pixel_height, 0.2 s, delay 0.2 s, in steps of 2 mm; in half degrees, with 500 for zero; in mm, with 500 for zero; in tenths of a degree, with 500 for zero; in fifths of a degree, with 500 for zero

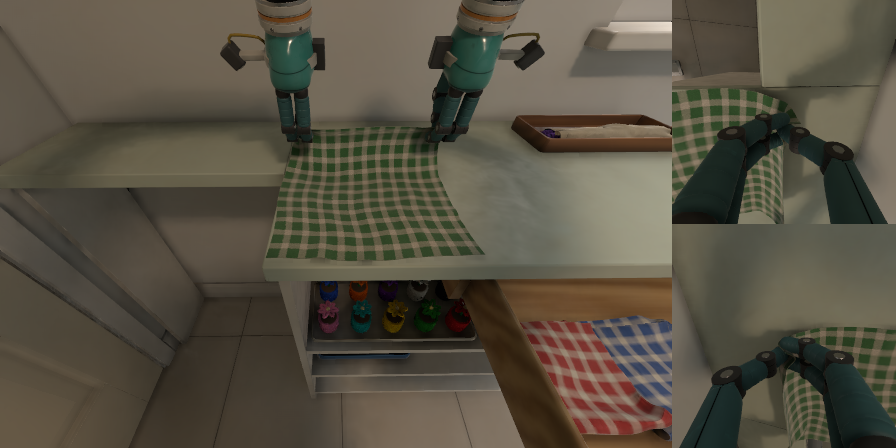R 164 175 399, 1 96 27, -1 27 -96, 0, tips 0 -4 142, 12 4 144, -12 6 145. L -56 178 400, 0 97 26, 2 -26 97, 0, tips 0 2 142, 12 -2 144, -12 -3 144. Base. Head 0 44. Camera 1045, 0 69 72, 100 0 0

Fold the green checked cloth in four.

R444125444500500500500t500513493i500490495m500489495 L297126443499500500500t500488493i500511494m500510495 B500500500
